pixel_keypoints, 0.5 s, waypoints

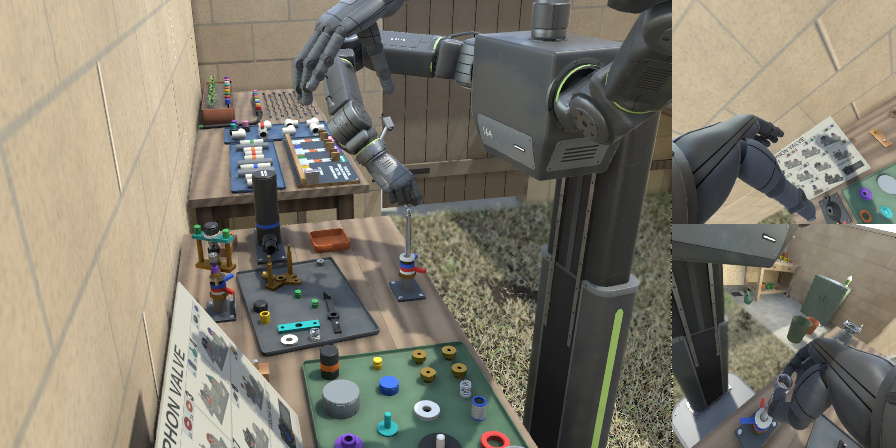R 149 -41 1237, 35 76 55, 52 33 -78, 7, tips 15 25 90, 15 52 92, 6 38 53, -9 36 47, -18 35 43. L 12 -150 681, 3 91 41, 96 -14 25, 81, tips 13 10 103, 18 -89 104, 3 -90 105, -11 -90 102, -24 -88 86. Base. Camera 1522, -3 -91 -40

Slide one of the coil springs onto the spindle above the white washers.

R554404505569473501575477506t500506498i501493497m500500500r500500500l500500500 L507133500 B500500500
